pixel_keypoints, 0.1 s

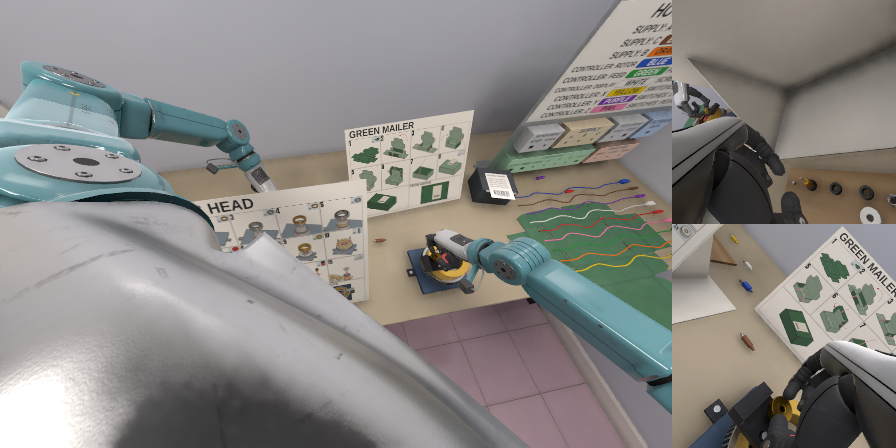R 273 92 616, 0 53 85, -37 -79 49, 10, tips 17 30 106, 18 65 108, 6 43 69. L -201 -54 701, 0 53 85, -75 -56 35, 11, tips 17 -28 107, 18 -66 107, 6 -44 74. Base. Head 39 58. Camera 674, 0 -53 -85

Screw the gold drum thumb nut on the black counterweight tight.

R617518501599554504597543498t501503499i501494498m500501498 L424433499431468502440478497t500500500i500500500m499500500 B500500500
